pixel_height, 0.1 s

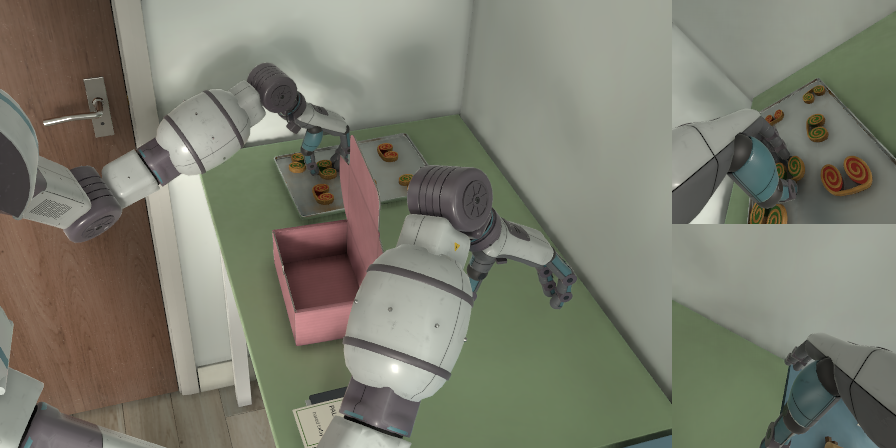R 258 889 891, 0 100 0, 98 0 19, 119, tips 21 -14 152, 30 130 154, 6 130 155. L -14 1130 1555, 0 100 2, -88 1 -47, 37, tips 22 -28 153, 30 -84 154, 6 -86 154. Base. Camera 1154, 0 64 77, 100 -1 0

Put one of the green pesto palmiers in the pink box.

R506296266 L326163024500500500484t500495499i500503499m500503500 B500500500
